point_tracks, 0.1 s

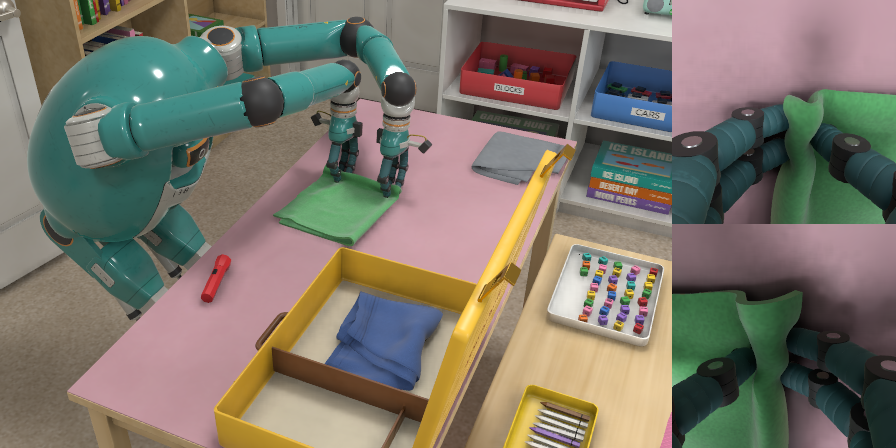R 15 -122 1840, -1 86 51, 48 -45 76, 14, tips 0 -24 145, 12 9 147, -12 4 147. L 126 -85 1785, -3 86 51, -47 44 -76, 10, tips 0 24 145, 12 -2 147, -12 -3 147. Base. Camera 978, -1 -82 -58
0: (342.2, 123.5, 1.778)
1: (338.0, 173.7, 1.827)
2: (344.8, 168.0, 1.853)
3: (0.000, -0.024, 0.145)
4: (0.012, 0.009, 0.147)
5: (-0.012, 0.004, 0.147)
10: (394.1, 137.2, 1.723)
11: (387.8, 188.2, 1.773)
12: (393.3, 182.9, 1.796)
13: (0.000, 0.024, 0.145)
14: (0.012, -0.002, 0.147)
15: (-0.012, -0.003, 0.147)
base: (0.000, 0.000, 0.000)

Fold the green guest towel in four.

0: (342.3, 125.2, 1.780)
1: (338.4, 174.8, 1.831)
2: (344.3, 169.8, 1.853)
4: (0.012, 0.004, 0.147)
5: (-0.012, 0.000, 0.147)
10: (394.2, 139.0, 1.725)
11: (388.7, 188.8, 1.779)
12: (392.4, 185.2, 1.795)
13: (0.000, -0.008, 0.130)
14: (0.012, 0.020, 0.133)
15: (-0.012, 0.020, 0.133)
